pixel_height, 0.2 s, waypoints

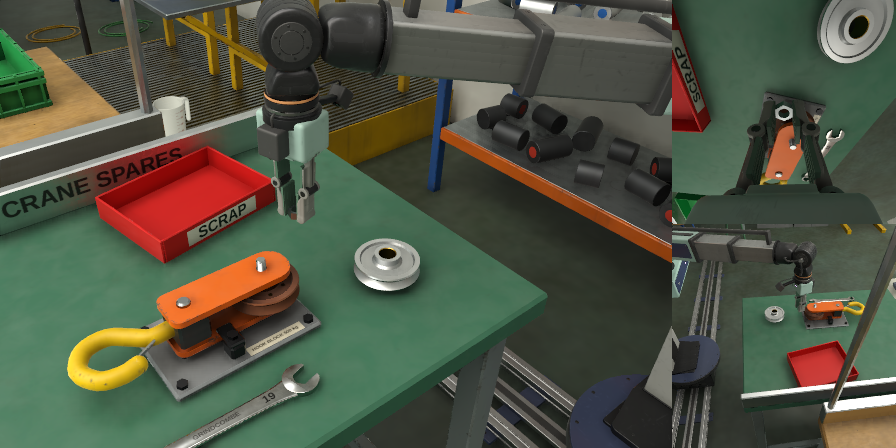R -49 462 678, 0 100 0, 81 0 -59, 18. Base. Camera 581, 0 59 81, 100 0 0

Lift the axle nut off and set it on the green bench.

R302208104500545500491 B500500500
